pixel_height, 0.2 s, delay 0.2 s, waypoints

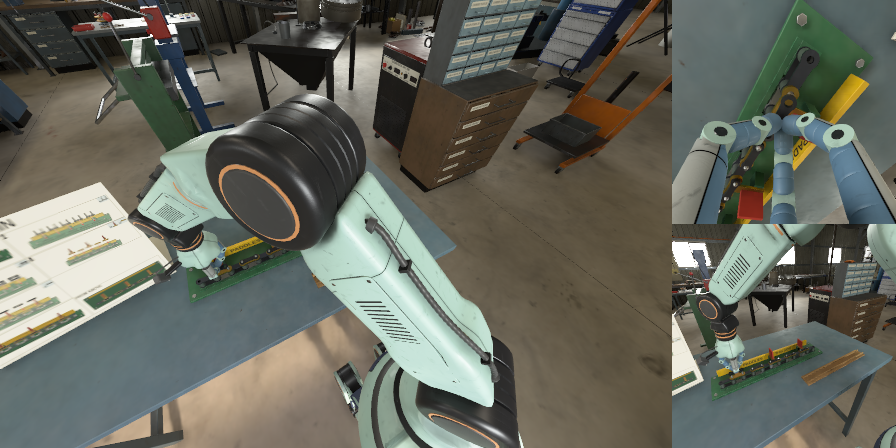R -333 556 290, -9 99 11, -46 -14 88, 0, tips 0 -11 146, 6 3 145, -6 3 145. Base. Head -28 52. Camera 642, 0 79 62, 100 0 0

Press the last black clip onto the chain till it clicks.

R216266076500501500499t500505498i492496495m508496495 B500500500 E502500
